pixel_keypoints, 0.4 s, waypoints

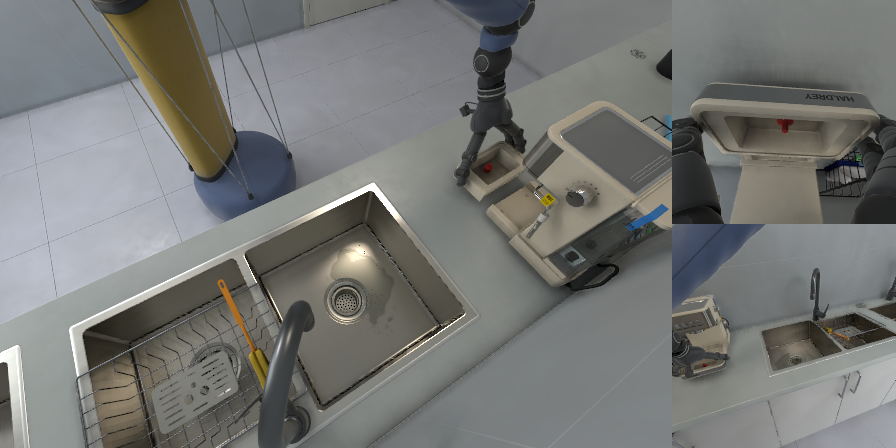R 415 -160 824, 26 79 56, 84 -47 27, 152, tips 0 -104 169, 15 108 166, -15 104 169. Camera 1485, 2 -48 -87

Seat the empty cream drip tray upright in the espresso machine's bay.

R652346498629431499673391498t500520509i500494503m500469511
